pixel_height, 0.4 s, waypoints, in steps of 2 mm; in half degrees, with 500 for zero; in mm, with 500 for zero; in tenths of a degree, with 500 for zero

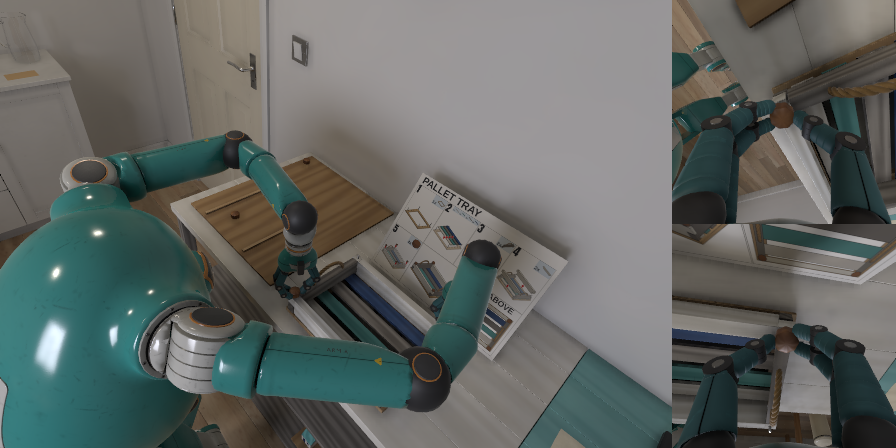R 347 776 551, 1 100 -1, 80 -1 -60, 18, tips 0 -17 145, 12 17 147, -12 18 146. L -21 777 633, 0 100 0, 97 0 25, 17, tips 0 17 145, 12 -17 146, -12 -17 146. Base. Camera 1683, 7 66 75, 99 -10 0

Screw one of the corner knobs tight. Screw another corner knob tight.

R449326453501602499485t500513494i500488495m500490497 L295289454500599500485t500486495i500510497m500511496 B500500500
